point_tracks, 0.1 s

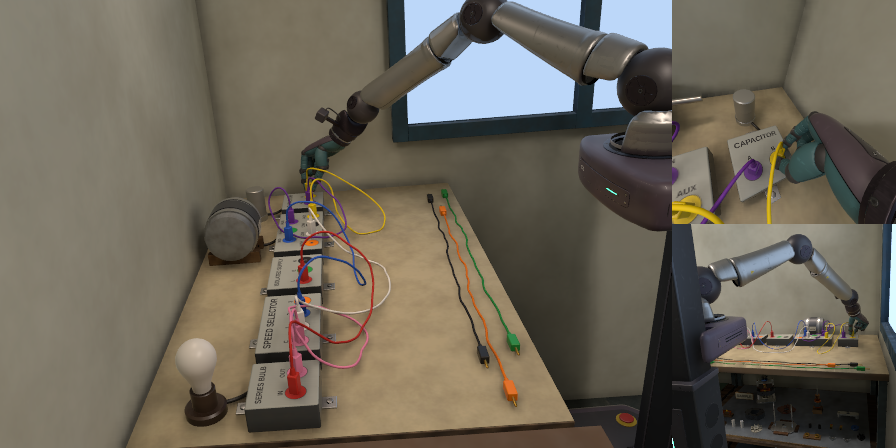R -64 -95 1512, -18 98 12, -71 -21 67, 1, tips 17 36 124, 16 58 125, 7 45 63, -10 43 56, -22 42 51. Base. Camera 580, -8 -91 -40
0: (317.6, 136.5, 1.498)
1: (312.1, 185.3, 1.505)
2: (306.4, 183.9, 1.519)
3: (0.017, 0.036, 0.124)
4: (0.016, 0.058, 0.125)
5: (0.007, 0.045, 0.063)
6: (-0.010, 0.043, 0.056)
7: (-0.022, 0.042, 0.051)
base: (0.000, 0.000, 0.000)

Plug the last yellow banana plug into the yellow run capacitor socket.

0: (318.7, 142.6, 1.501)
1: (313.6, 191.3, 1.508)
2: (308.1, 190.0, 1.521)
3: (0.021, 0.068, 0.108)
4: (0.023, 0.027, 0.108)
6: (-0.010, 0.042, 0.056)
7: (-0.021, 0.041, 0.052)
